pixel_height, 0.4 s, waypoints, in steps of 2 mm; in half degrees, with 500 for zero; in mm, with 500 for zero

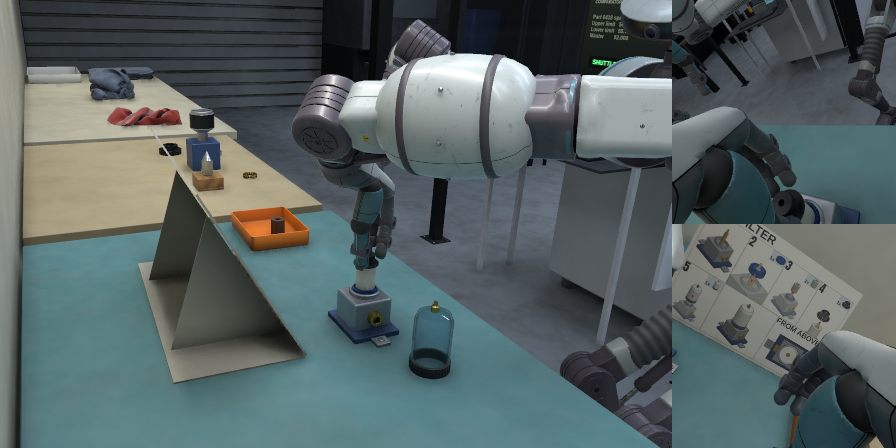R 62 298 1144, -1 100 0, -95 -1 -32, 47, tips 22 25 153, 34 92 155, 9 91 155. L 63 362 877, 1 100 -2, -39 -1 -92, 31, tips 21 -32 154, 34 -84 155, 9 -84 155. Camera 1293, 1 34 94, 100 -4 0

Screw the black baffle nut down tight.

R362167497500501500501t500500500m500500500 L367250466502404502501t500500500i500500500m500500499
